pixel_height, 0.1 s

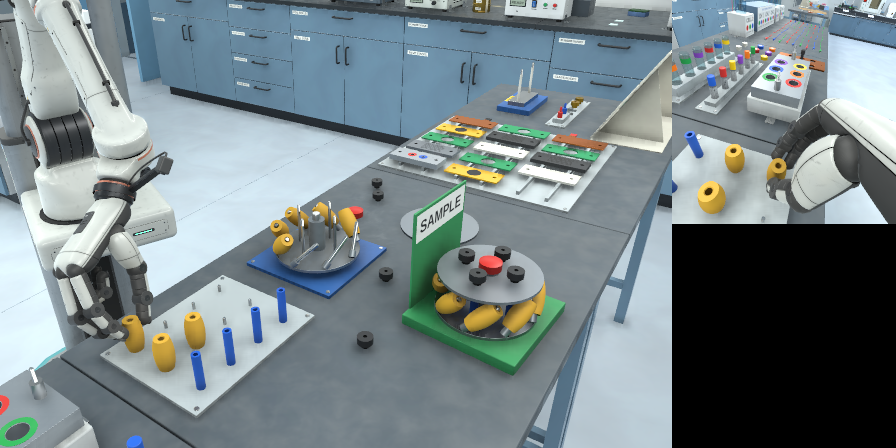R -335 566 718, 34 91 -26, -62 0 -79, 24, tips 22 41 177, 34 87 178, 9 85 178, -14 57 94, -30 55 85. Camera 616, -1 48 87, 100 2 0

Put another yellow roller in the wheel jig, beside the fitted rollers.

R126321050500500500485t500507499i500495499m500499500r500500499l500500500
